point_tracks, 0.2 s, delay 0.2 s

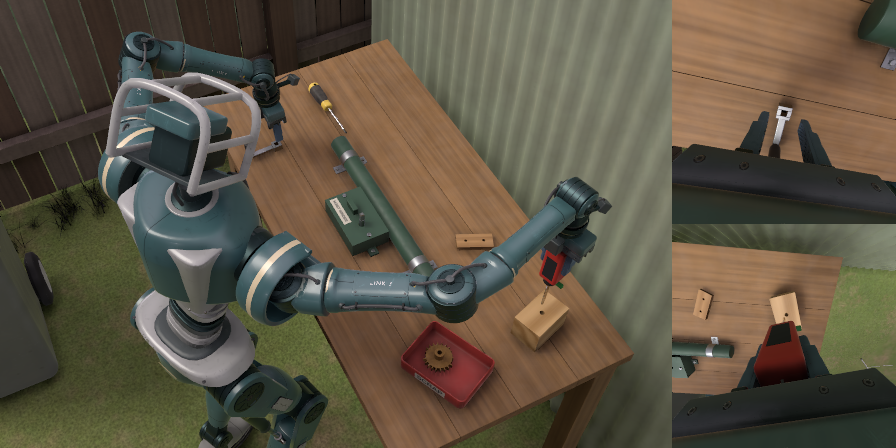R 452 77 1707, 2 61 79, 68 57 -46, 42. L -163 -249 2221, 9 58 81, 42 72 -56, 42. Base. Camera 1678, -3 -61 -80
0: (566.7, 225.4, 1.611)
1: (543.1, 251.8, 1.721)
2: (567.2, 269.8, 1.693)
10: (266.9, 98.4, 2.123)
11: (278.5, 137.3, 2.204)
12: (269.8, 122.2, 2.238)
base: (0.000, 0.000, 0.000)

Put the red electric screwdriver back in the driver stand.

0: (566.6, 229.8, 1.619)
1: (545.7, 257.6, 1.726)
2: (566.2, 272.2, 1.702)
10: (266.7, 98.4, 2.123)
11: (278.4, 137.3, 2.204)
12: (269.6, 122.2, 2.238)
